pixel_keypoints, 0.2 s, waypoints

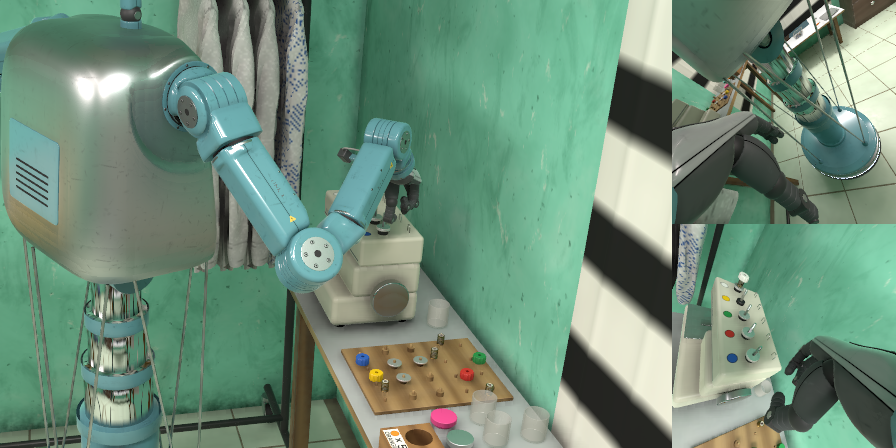R 122 -9 1887, -6 91 40, 53 -31 79, 18, tips 17 24 107, 17 70 107, 7 44 74. L -517 34 2173, -13 88 45, -61 -43 67, 96, tips 15 12 123, 21 -106 124, 4 -106 125. Base. Camera 1752, 6 -92 -40

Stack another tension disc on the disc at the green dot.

R573437484562530482571519486t500500500i500500500m500500500 L270449500 B500500500
